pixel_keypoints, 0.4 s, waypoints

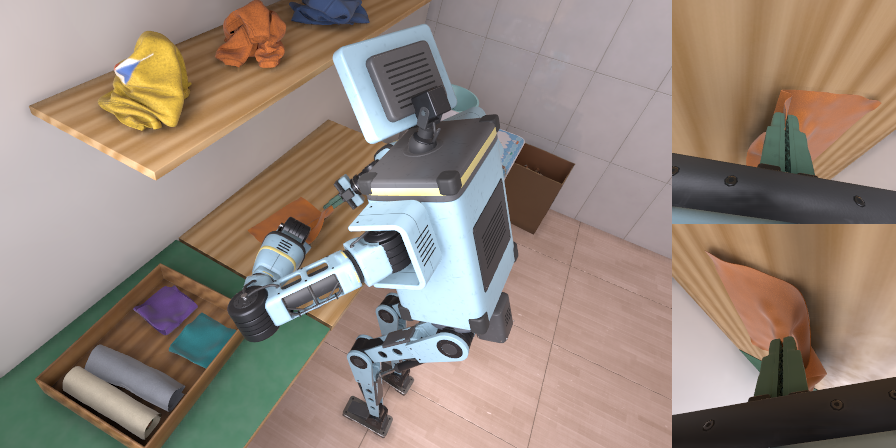R -29 -58 1612, -78 54 32, 61 77 18, 2. L -148 81 1470, -17 27 95, -76 -64 5, 2. Base. Camera 1149, 10 -71 -69

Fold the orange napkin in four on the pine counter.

R522454502494480504496484502 L462532505456544504459548504 B500500500
